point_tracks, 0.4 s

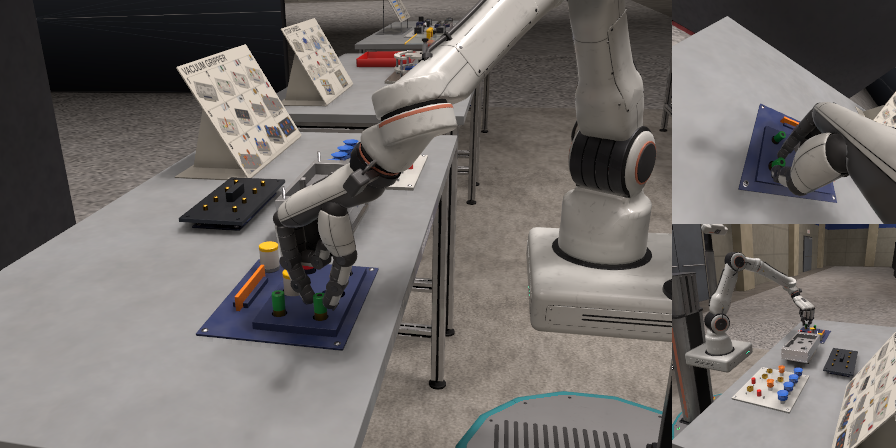R -24 95 916, 4 93 37, -85 -16 50, 3, tips 21 48 176, 22 83 178, 9 62 101, -14 57 90, -30 56 81. Base. Camera 468, -4 -93 -37
0: (312.7, 210.2, 0.871)
1: (324.6, 293.8, 0.910)
2: (310.7, 290.4, 0.921)
3: (0.021, 0.048, 0.176)
4: (0.022, 0.083, 0.178)
5: (0.009, 0.062, 0.101)
6: (-0.014, 0.057, 0.090)
7: (-0.030, 0.056, 0.081)
base: (0.000, 0.000, 0.000)

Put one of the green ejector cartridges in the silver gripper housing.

0: (311.5, 177.9, 0.864)
1: (322.6, 263.5, 0.904)
2: (310.3, 260.6, 0.914)
3: (0.022, 0.058, 0.174)
4: (0.023, 0.074, 0.176)
5: (0.009, 0.062, 0.094)
6: (-0.014, 0.058, 0.083)
7: (-0.030, 0.058, 0.075)
